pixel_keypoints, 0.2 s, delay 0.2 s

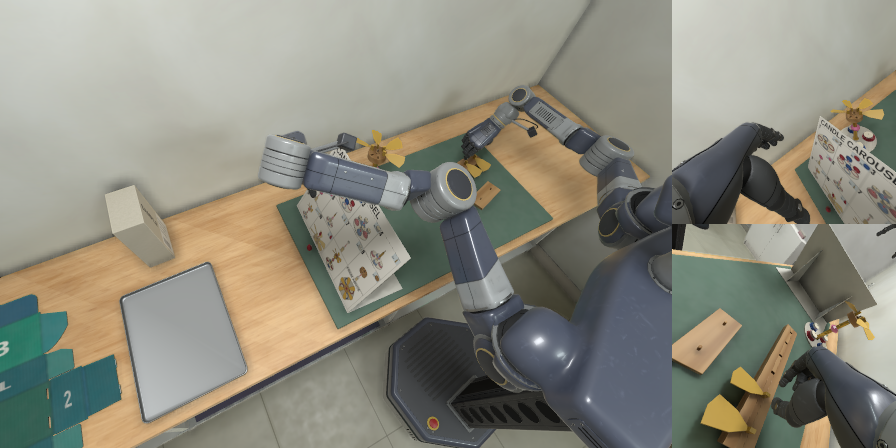R 488 -252 1213, -14 39 91, -79 51 -34, 8, tips 15 31 124, 15 64 126, 6 44 74, -10 40 66, -22 39 60. L -65 -119 723, 13 37 92, 27 88 -39, 96, tips 15 12 123, 21 -106 124, 4 -106 125, -13 -107 122, -28 -104 102. Base. Camera 981, 4 -51 -86

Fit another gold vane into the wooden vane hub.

R647373520633399520626406517t500499500i500500500m500500500r500500500l500500500 L455367500
